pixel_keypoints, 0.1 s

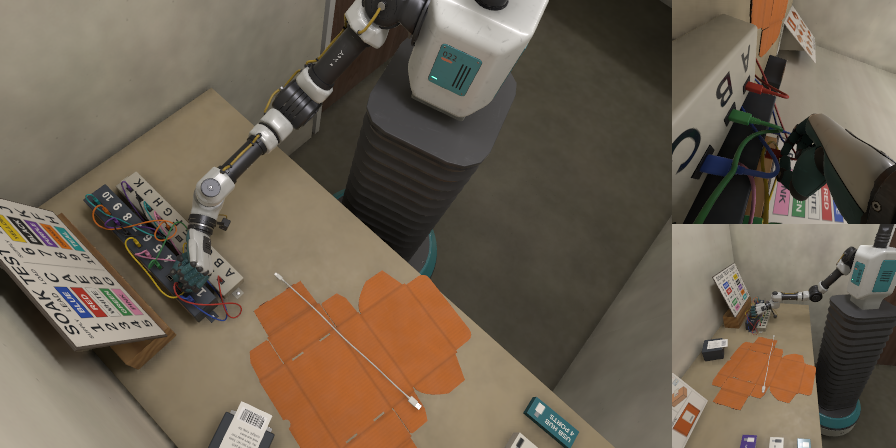R -375 147 1117, -71 70 -3, 65 64 -41, 0, tips 15 39 107, 19 52 108, 7 45 64, -10 43 57, -22 42 51. Base. Camera 2041, 11 -40 -91

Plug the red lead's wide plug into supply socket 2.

R377539502338587502342596502t504510495i502491494m500500499r500501499l500500499 B500500500
